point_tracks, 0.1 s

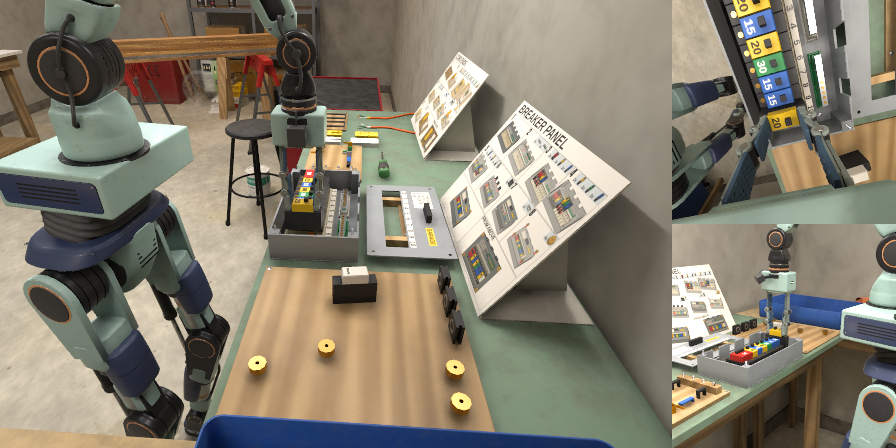R -68 -52 810, -1 85 53, 100 4 -5, 43. Base. Camera 486, 1 -85 -53
0: (299.5, 141.2, 0.746)
1: (286.7, 196.8, 0.812)
2: (317.1, 197.9, 0.809)
base: (0.000, 0.000, 0.000)

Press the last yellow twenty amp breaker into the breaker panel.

0: (299.6, 140.9, 0.746)
1: (289.0, 196.6, 0.811)
2: (314.7, 197.5, 0.809)
